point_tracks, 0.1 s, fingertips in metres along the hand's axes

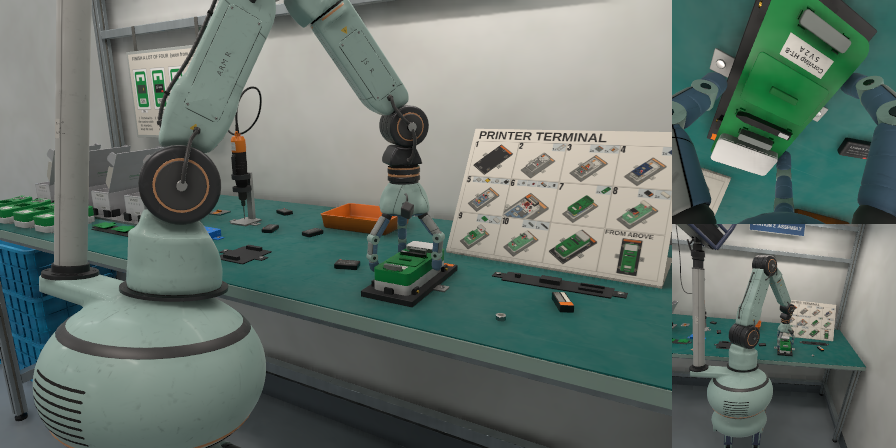R 132 66 1003, 4 97 25, -83 -10 54, 114, tips 0 -65 146, 56 33 147, -56 32 147. Base. Camera 1172, -4 -97 -25
0: (403.0, 196.0, 0.973)
1: (436.0, 262.3, 0.966)
2: (373.2, 252.6, 1.039)
3 thumb: (0.000, -0.065, 0.146)
4 index: (0.056, 0.033, 0.147)
5 middle: (-0.056, 0.032, 0.147)
base: (0.000, 0.000, 0.000)

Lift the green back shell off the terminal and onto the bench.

0: (402.9, 195.9, 0.973)
1: (429.7, 261.3, 0.973)
2: (378.6, 253.4, 1.032)
3 thumb: (0.000, -0.046, 0.147)
4 index: (0.042, 0.024, 0.147)
5 middle: (-0.042, 0.024, 0.147)
